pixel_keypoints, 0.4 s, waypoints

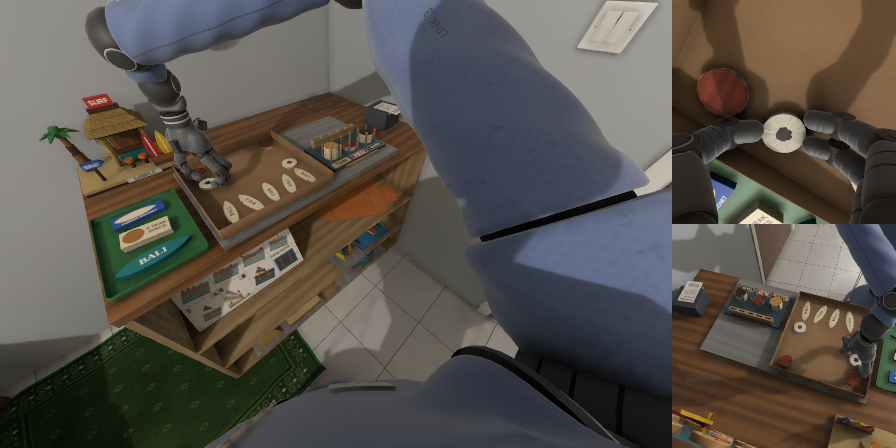R -389 -131 689, 0 67 75, 97 18 -15, 41, tips 0 -33 159, 15 30 160, -15 31 161. Base. Camera 454, 0 -67 -74

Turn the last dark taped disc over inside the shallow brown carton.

R353376486366429487378432491t500507498i500497498m500495498
